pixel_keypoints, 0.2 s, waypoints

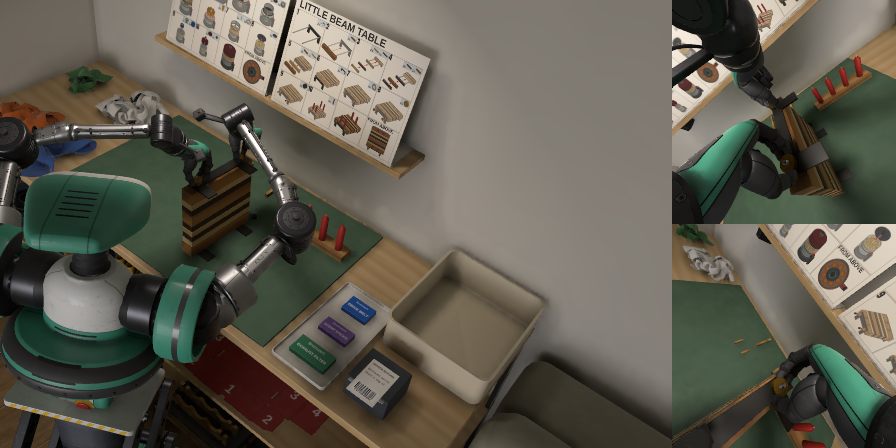R -266 -186 1860, -14 73 67, 13 -65 74, 20, tips 14 29 124, 23 65 125, 6 64 125, -10 40 61, -21 40 55. L -361 -118 1765, -14 73 67, -55 51 -67, 20, tips 16 -29 124, 23 -64 125, 6 -64 125, -10 -40 60, -21 -40 54. Base. Camera 2232, 14 -73 -67

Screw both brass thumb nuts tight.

R404343500400399504405395497t503513496i499495498m500495498r500500498l500500499 L361375501357432505366429496t499488497i499507498m500506498r500499497l500500499 B500500500
